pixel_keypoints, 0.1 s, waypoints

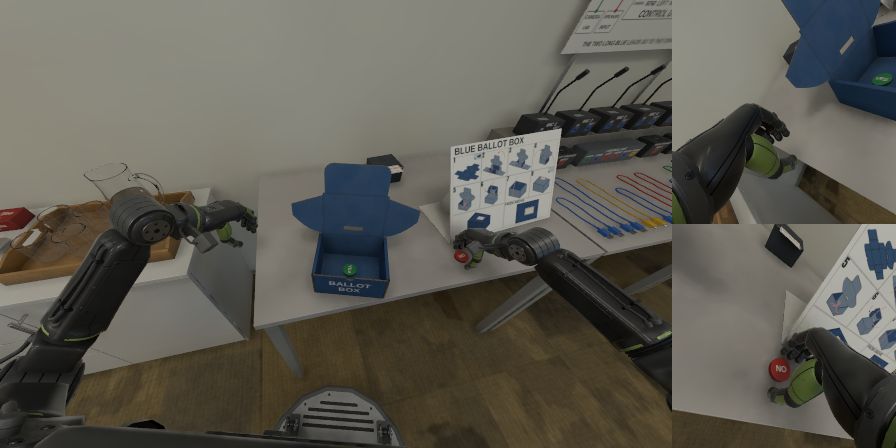R 385 96 679, -1 66 75, -5 -75 66, 56, tips 15 11 124, 21 83 125, 4 82 125, -12 83 122, -28 85 109. L -228 29 561, 8 56 83, -47 75 -46, 31, tips 15 -24 124, 21 -70 125, 4 -71 125, -13 -71 122, -28 -73 109. Base. Head 3 46. Camera 573, 0 -69 -72

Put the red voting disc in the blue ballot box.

R645508500629559507621532494t500509500i500491500m500491500r500491500l500490500 L385471500403526503414506497t500499500i500500500m500500500r500500500l500500500 B500500499
